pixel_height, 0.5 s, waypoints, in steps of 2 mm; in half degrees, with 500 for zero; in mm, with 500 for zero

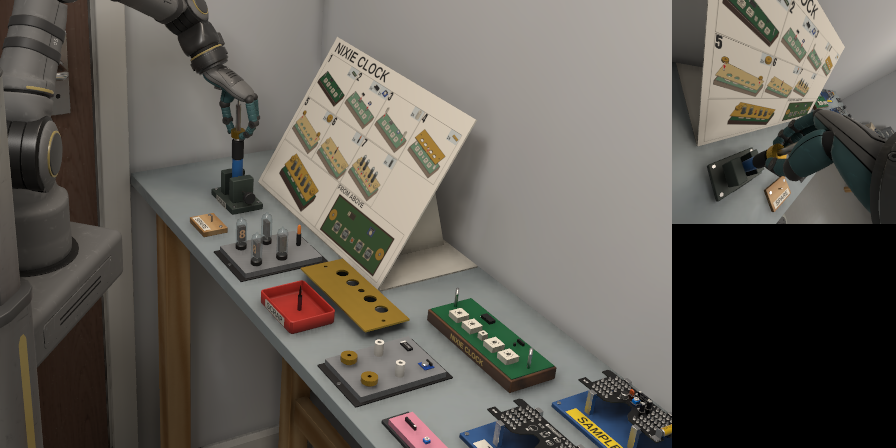R -125 721 1722, 0 100 0, 85 0 -53, 17, tips 15 24 104, 20 53 105, 5 53 105. Camera 1659, 3 46 89, 100 -6 0

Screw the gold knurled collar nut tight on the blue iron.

R237129469500395500512t499494500i500507500m500507500
